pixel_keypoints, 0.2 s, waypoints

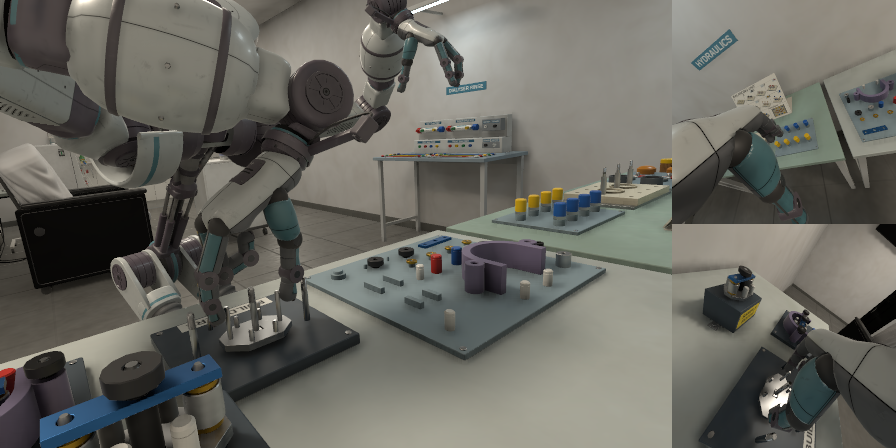R -96 86 465, 6 97 22, -80 18 -58, 45, tips 21 14 153, 21 104 155, 8 56 79. L 239 -371 1046, 8 97 23, -83 -6 55, 119, tips 22 14 152, 30 -130 154, 6 -130 154. Camera 241, -7 -97 -23

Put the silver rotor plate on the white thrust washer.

R407455500443594503389620497t500497500i500501500m500500500 L588215500565293500615283500
